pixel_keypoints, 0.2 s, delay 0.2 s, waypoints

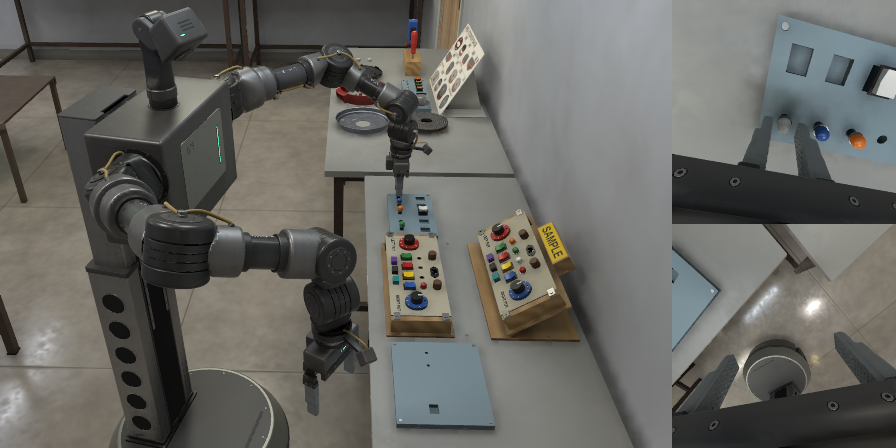R -7 296 1179, 0 84 54, -54 45 -71, 110. L 199 -110 2050, 0 84 54, -2 54 -84, 26. Camera 1069, 0 -84 -54

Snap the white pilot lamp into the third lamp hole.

R495667500514708500475775500 L563400502562456502561445502
